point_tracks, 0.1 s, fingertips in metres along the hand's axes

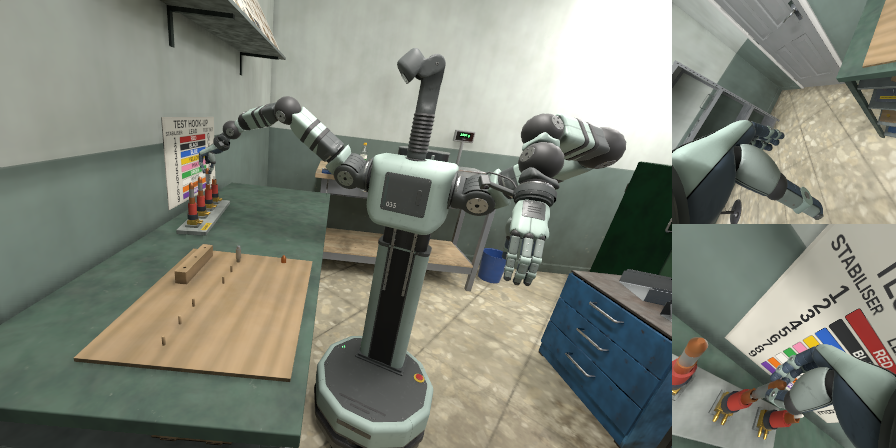R -527 -218 1232, -15 93 34, -97 -20 12, 8, tips 13 28 105, 20 48 105, 5 50 105, -9 36 47. L 307 72 534, -11 93 34, 41 -27 87, 81, tips 13 10 103, 18 -89 104, 3 -89 105, -11 -90 102. Base. Camera 455, 11 -93 -34
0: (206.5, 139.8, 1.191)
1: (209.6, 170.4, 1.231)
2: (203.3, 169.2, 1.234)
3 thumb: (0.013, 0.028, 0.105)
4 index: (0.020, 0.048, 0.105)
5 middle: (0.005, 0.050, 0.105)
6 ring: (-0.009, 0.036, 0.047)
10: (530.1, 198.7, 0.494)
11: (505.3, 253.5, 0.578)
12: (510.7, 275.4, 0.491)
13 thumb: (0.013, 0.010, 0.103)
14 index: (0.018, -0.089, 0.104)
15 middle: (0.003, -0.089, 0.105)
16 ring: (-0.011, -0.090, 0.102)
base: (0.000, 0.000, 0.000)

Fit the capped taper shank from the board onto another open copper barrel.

0: (206.4, 141.5, 1.194)
1: (208.7, 171.7, 1.234)
2: (204.2, 170.9, 1.236)
3 thumb: (0.015, 0.039, 0.102)
4 index: (0.019, 0.043, 0.103)
5 middle: (0.005, 0.045, 0.103)
10: (530.2, 198.7, 0.494)
11: (505.2, 253.4, 0.578)
12: (510.6, 275.3, 0.491)
